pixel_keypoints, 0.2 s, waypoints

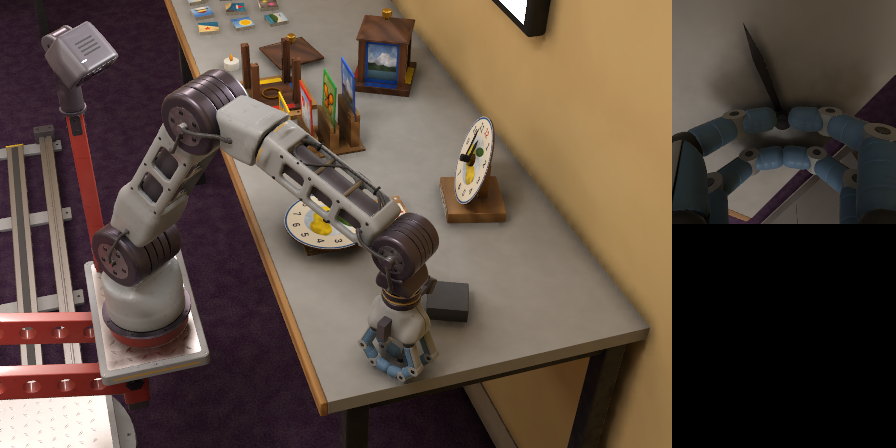R 96 229 1524, -1 78 62, 80 38 -46, 8, tips 18 -13 130, 18 11 130, -18 5 130, -18 -7 130. Camera 1132, 1 -78 -63

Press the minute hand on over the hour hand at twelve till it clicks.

R558603505548680504558689505t500504498i500493497m500493495r500507496
